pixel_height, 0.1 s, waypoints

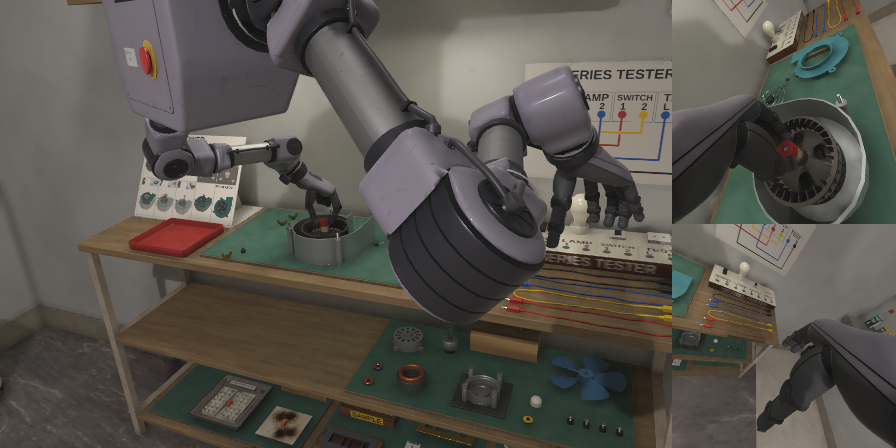R 323 333 722, 0 100 0, 82 0 57, 96, tips 15 -12 123, 26 105 124, 5 106 125, -16 106 122, -40 102 103. L -77 563 1395, -1 100 1, -99 -1 -13, 21, tips 15 -29 124, 22 -65 125, 5 -65 125, -12 -42 56, -28 -40 51. Base. Camera 667, -3 38 92, 100 8 0

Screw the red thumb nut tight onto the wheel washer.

R578227335500500500500t500500500i500500500m500500500r500500500l500500500 L323218104498531499486t501486496i500504499m500507498r500500500l500500500 B499500500
